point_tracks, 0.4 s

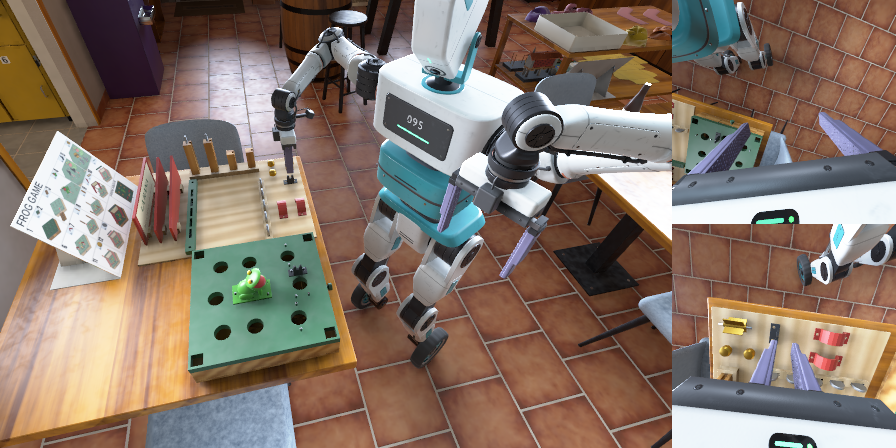R -168 -206 1341, -2 69 73, 23 71 -67, 26. L 254 41 685, -2 69 73, 65 56 -51, 128. Base. Camera 939, 2 -69 -73
0: (285.8, 137.3, 1.254)
1: (287.4, 161.9, 1.356)
2: (289.2, 169.7, 1.325)
10: (495.2, 197.2, 0.598)
11: (508.9, 270.5, 0.647)
12: (441.2, 222.5, 0.723)
base: (0.000, 0.000, 0.000)

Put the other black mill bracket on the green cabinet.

0: (286.3, 141.5, 1.283)
1: (287.8, 165.1, 1.386)
2: (289.6, 172.9, 1.356)
10: (495.0, 197.3, 0.598)
11: (508.8, 270.7, 0.647)
12: (441.1, 222.7, 0.723)
